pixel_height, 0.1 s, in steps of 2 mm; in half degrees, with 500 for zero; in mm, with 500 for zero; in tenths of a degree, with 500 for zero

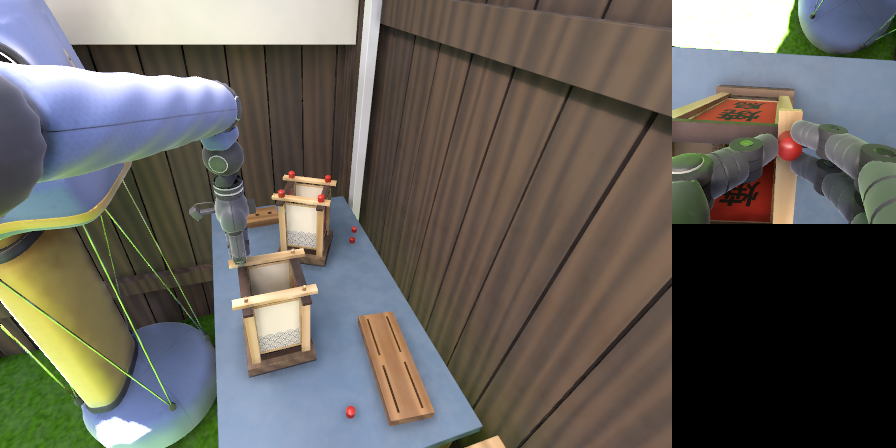R -208 557 606, -1 100 2, -30 -2 96, 9, tips 0 -16 176, 15 15 178, -15 17 178. Base. Camera 1626, 3 60 80, 100 -5 0

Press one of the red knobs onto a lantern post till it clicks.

R239254535500500500504t500498499i500504500m500504500 B500500500
